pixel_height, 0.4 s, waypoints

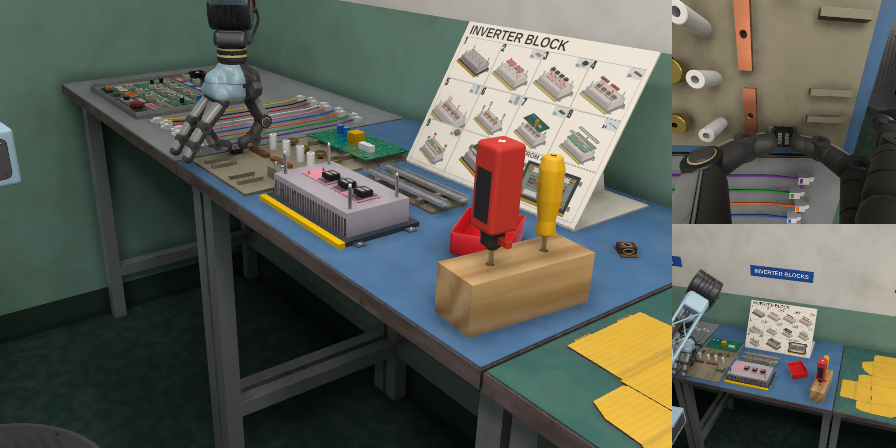R -210 445 1432, -3 100 -2, -83 -4 -55, 13, tips 0 -20 158, 30 115 165, 0 17 160, -30 115 165. Base. Camera 457, 0 40 92, 100 0 0

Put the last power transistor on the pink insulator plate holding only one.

R236122069500500500487t500505497i500487508m500493496r500488508 B500500500
